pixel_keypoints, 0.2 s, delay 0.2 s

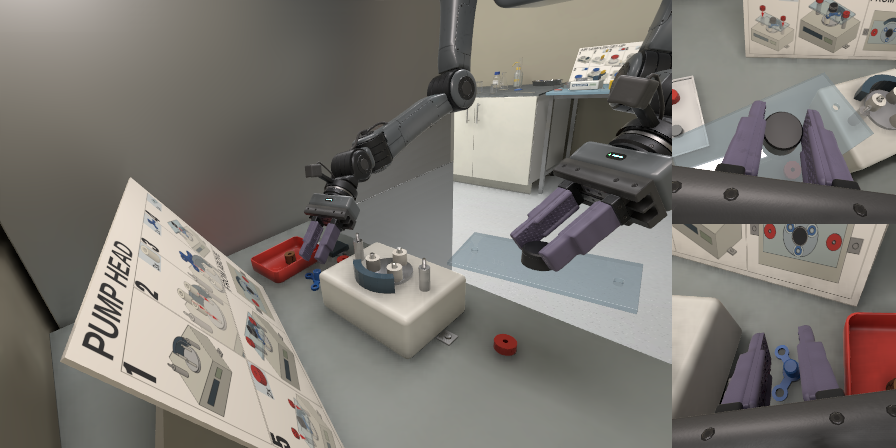R -42 57 667, -36 85 -38, -84 -12 53, 26. L 214 22 368, -72 68 11, -21 -37 90, 33. Base. Camera 1199, -12 -90 -41

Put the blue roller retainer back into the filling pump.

R500466501487547501467541501 L795411499687517489719544511
